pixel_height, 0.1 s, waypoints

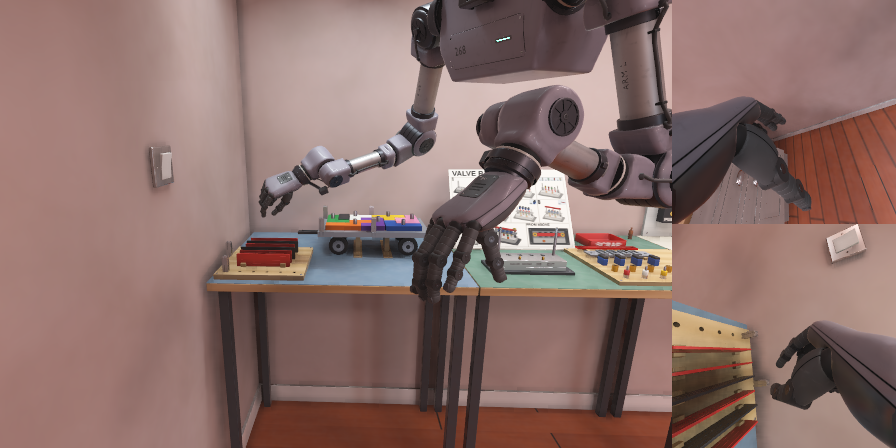R -206 260 1181, -47 82 34, -74 -15 -66, 12, tips 15 27 124, 22 66 126, 5 43 74, -11 40 66, -27 38 59. L 159 193 470, 5 100 -8, 95 -2 32, 96, tips 15 12 123, 26 -105 124, 5 -106 125, -16 -106 122, -40 -102 103. Base. Camera 415, 0 24 97, 100 0 0

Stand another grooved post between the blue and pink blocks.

R253222131502476503500t500499500i500500500m500500500r500500500l500500500 L460280222
